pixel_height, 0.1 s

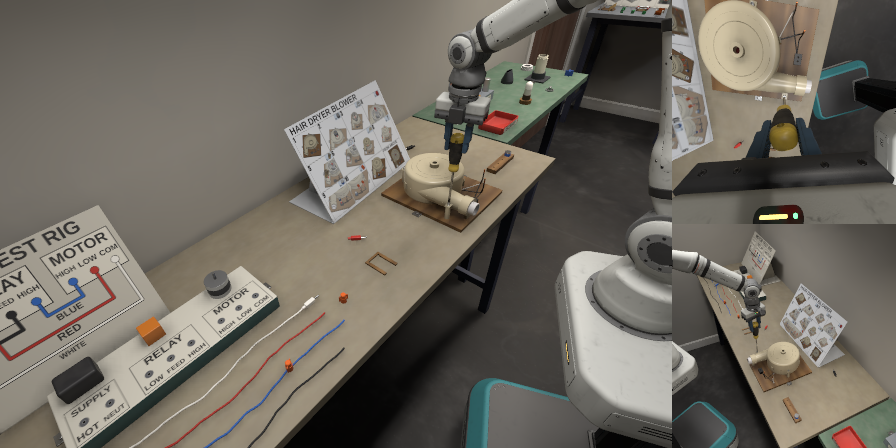R 259 462 821, 0 100 1, 85 0 -53, 32. Base. Camera 701, -5 64 77, 100 8 0

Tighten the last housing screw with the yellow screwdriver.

R455147235500501500489 B500500500
